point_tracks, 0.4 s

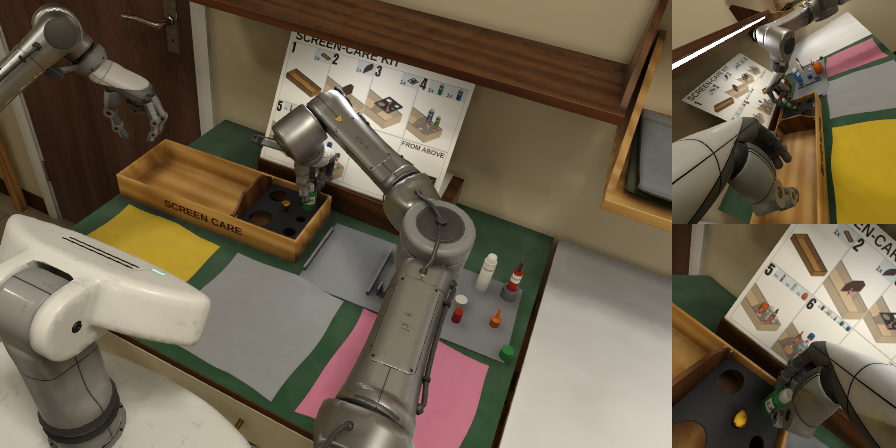R -55 -71 1169, -8 76 65, 39 -57 72, 22, tips 15 30 134, 26 68 136, 6 69 135, -11 47 60. L -400 -182 1095, -8 76 65, -99 2 -15, 35, tips 14 -25 134, 25 -76 135, 7 -76 135, -11 -43 71. Base. Camera 800, 9 -75 -65
0: (312.3, 142.3, 1.091)
1: (305.0, 195.2, 1.154)
2: (313.4, 184.8, 1.184)
3: (0.015, 0.030, 0.134)
4: (0.026, 0.068, 0.136)
5: (0.006, 0.069, 0.135)
6: (-0.011, 0.047, 0.060)
10: (126.5, 76.8, 1.017)
11: (122.0, 132.3, 1.091)
12: (150.5, 132.5, 1.099)
13: (0.014, -0.025, 0.134)
14: (0.025, -0.076, 0.135)
15: (0.007, -0.076, 0.135)
16: (-0.011, -0.043, 0.071)
base: (0.000, 0.000, 0.000)

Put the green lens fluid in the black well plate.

0: (311.7, 146.8, 1.097)
1: (306.0, 197.3, 1.166)
2: (311.4, 190.4, 1.185)
3: (0.016, 0.045, 0.130)
4: (0.025, 0.059, 0.133)
5: (0.007, 0.063, 0.133)
10: (126.6, 76.8, 1.017)
11: (122.0, 132.3, 1.091)
12: (150.6, 132.5, 1.099)
14: (0.026, -0.076, 0.136)
